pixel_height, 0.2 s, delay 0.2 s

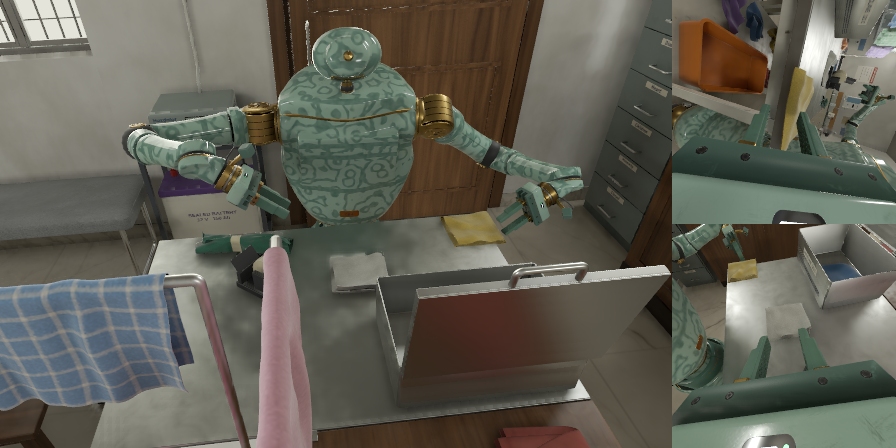R -135 573 847, 82 57 -5, 3 -14 -99, 40. L 436 759 1014, -83 44 -35, -46 -89 -3, 38. Base. Camera 769, -2 59 81, 100 3 0

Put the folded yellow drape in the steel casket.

R282207196 L502224009 B500500500
